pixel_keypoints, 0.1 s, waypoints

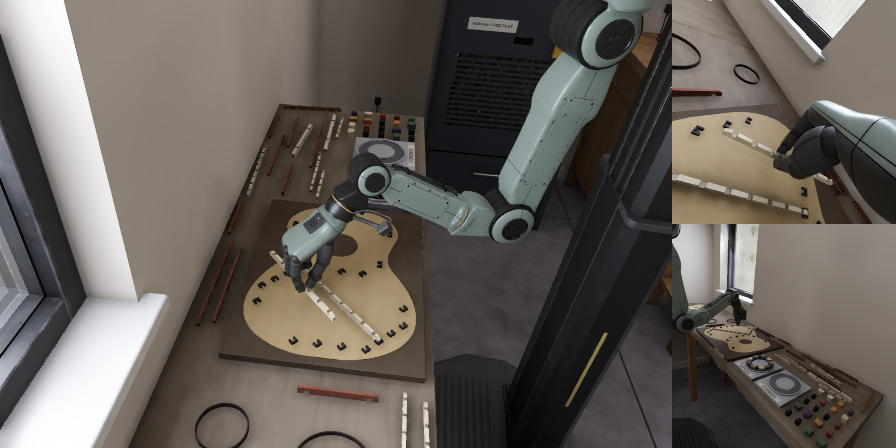R -63 122 1116, -11 79 61, -88 20 -43, 0, tips 20 47 149, 23 67 150, 8 54 76, -14 52 68. Base. Camera 865, 5 -79 -61

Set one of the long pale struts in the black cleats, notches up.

R480543489478608489470612488t500508497i501492497m500500500r500500500
